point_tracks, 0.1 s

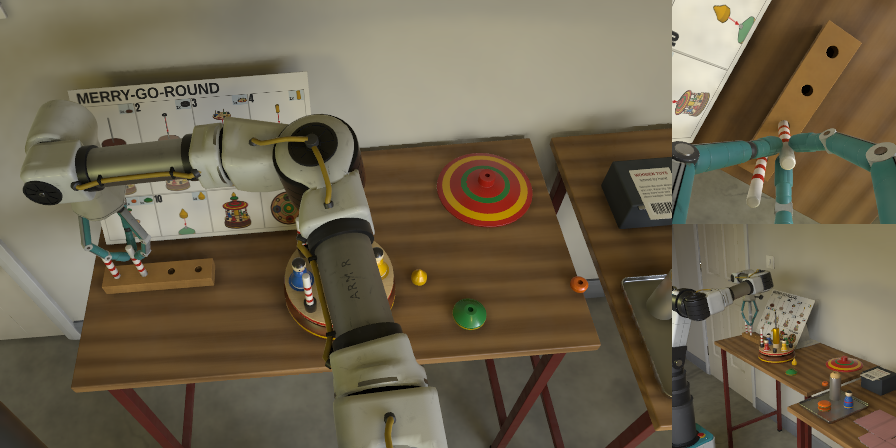R -356 49 1066, 5 58 81, 11 81 -58, 7, tips 0 -8 199, 10 6 199, -9 5 199. Base. Camera 979, -4 -58 -81
0: (106.4, 209.6, 0.969)
1: (131.3, 244.5, 1.074)
2: (130.0, 257.3, 1.059)
3: (0.000, -0.008, 0.199)
4: (0.010, 0.006, 0.199)
5: (-0.009, 0.005, 0.199)
base: (0.000, 0.000, 0.000)

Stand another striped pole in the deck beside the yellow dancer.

0: (103.4, 190.1, 0.936)
1: (129.3, 229.7, 1.039)
2: (128.2, 239.3, 1.027)
3: (0.000, 0.002, 0.195)
4: (-0.004, -0.002, 0.193)
5: (0.005, -0.003, 0.193)
